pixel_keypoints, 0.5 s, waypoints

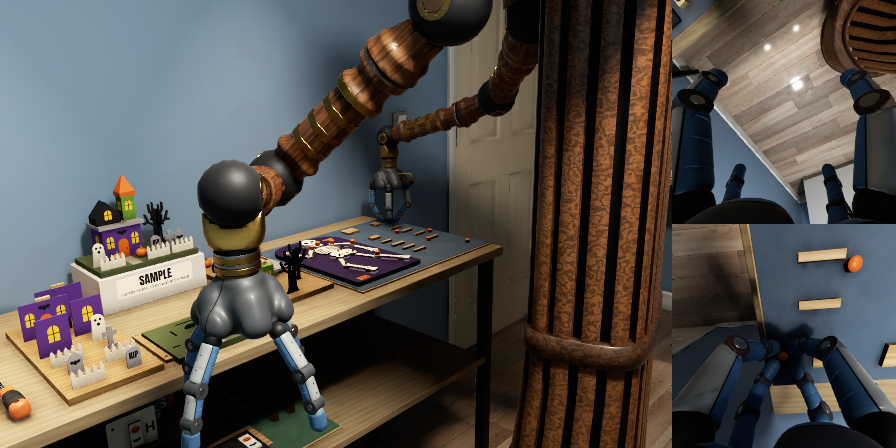R 188 -22 2116, 4 97 26, -99 0 13, 24, tips 0 -22 178, 21 0 179, 0 21 179, -21 0 179. L -116 234 818, 4 97 26, 53 -24 81, 195, tips 0 110 179, 110 0 179, 0 -110 179, -110 0 179. Base. Camera 559, -4 -97 -26

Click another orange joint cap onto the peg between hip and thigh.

R552440500556490501549490499t500508500i492501500m500492501r508500500 L406633500 B500499500
